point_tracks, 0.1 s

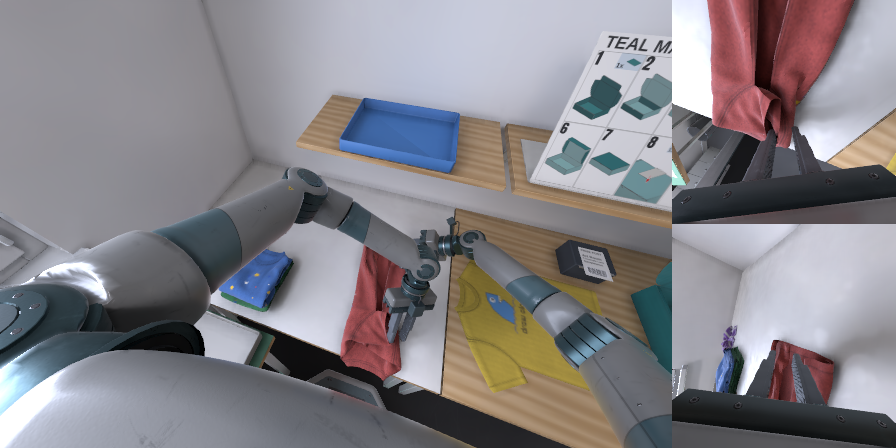R 211 84 892, -77 9 64, 57 56 61, 30. L 177 326 714, -14 89 43, 96 2 27, 30. Base. Head 18 52. Camera 1594, 0 -61 -79
0: (426.0, 245.2, 0.815)
1: (389.9, 242.6, 0.876)
2: (395.8, 249.5, 0.907)
10: (406.8, 304.1, 0.663)
11: (403.5, 334.2, 0.720)
12: (388.3, 336.1, 0.707)
base: (0.000, 0.000, 0.000)
head: (0.315, 0.909)

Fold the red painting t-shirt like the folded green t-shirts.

0: (429.0, 245.1, 0.800)
1: (392.5, 243.0, 0.865)
2: (398.9, 249.6, 0.895)
10: (407.1, 301.0, 0.644)
11: (404.9, 330.9, 0.705)
12: (388.9, 332.5, 0.695)
